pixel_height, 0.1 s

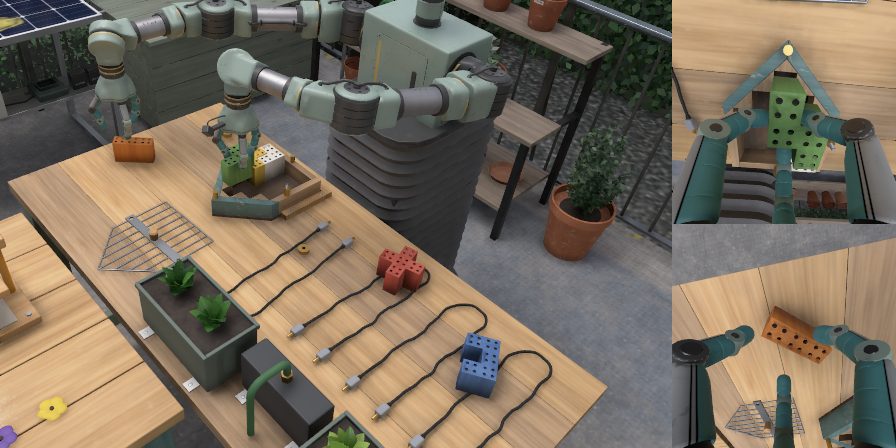R -480 948 1390, 0 100 -1, 100 0 4, 71, tips 0 -43 146, 37 22 147, -38 22 147. L -158 914 1239, 0 100 -1, -98 0 20, 37, tips 0 26 147, 22 -12 146, -25 -14 147. Base. Camera 1053, 5 67 74, 100 -8 0

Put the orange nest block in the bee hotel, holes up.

R121125104500500500501t500501500i500500500m500500500 L239157138500500500485t500490496i492507496m510508496 B500500500
